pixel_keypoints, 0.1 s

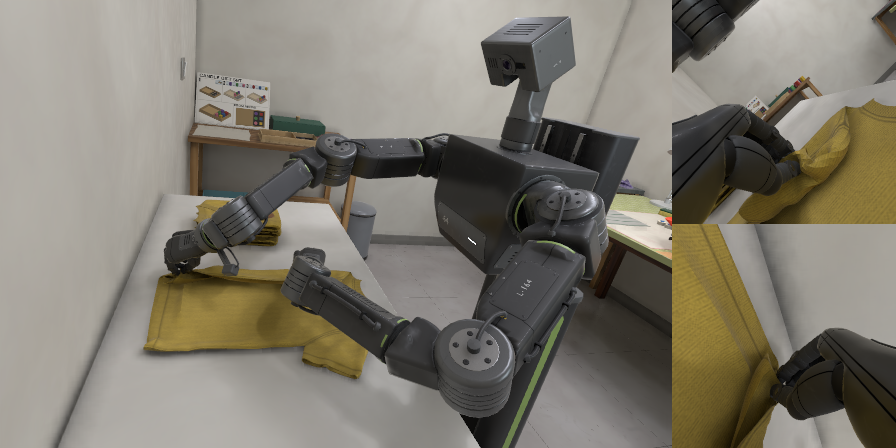R -313 94 833, -25 54 80, -96 -5 -27, 0, tips 15 40 101, 17 50 107, 4 43 104, -10 40 103, -23 41 92. L -48 116 881, -11 55 83, -10 82 -56, 0, tips 16 -38 103, 19 -49 106, 4 -46 105, -11 -40 102, -23 -41 92. Base. Camera 472, 15 -92 -37

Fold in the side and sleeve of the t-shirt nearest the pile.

R345522503t502522487i499478490m500494497r500500500l500500500 L480536505475583505477571505t501475485i496522490m500507496r500499500l500500500 B500500500
